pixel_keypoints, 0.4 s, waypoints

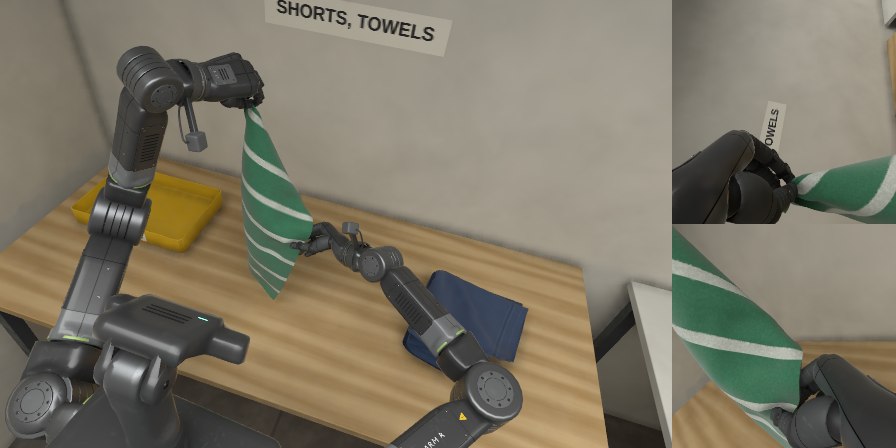R -93 51 990, -92 28 28, 1 -70 72, 0, tips 19 47 122, 21 58 126, 5 54 124, -13 52 122, -27 53 109. L -169 -232 818, -2 2 100, -91 41 -2, 0, tips 20 -47 122, 21 -60 127, 4 -49 122, -13 -50 122, -28 -51 109. Base. Camera 1010, 8 -72 -69

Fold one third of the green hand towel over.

R507516468459543484461534484t501529482i498478490m500493496r500500500l500500500 L375288493391333493400324493t501469481i497527488m501503498r500500500l500500500 B500500500
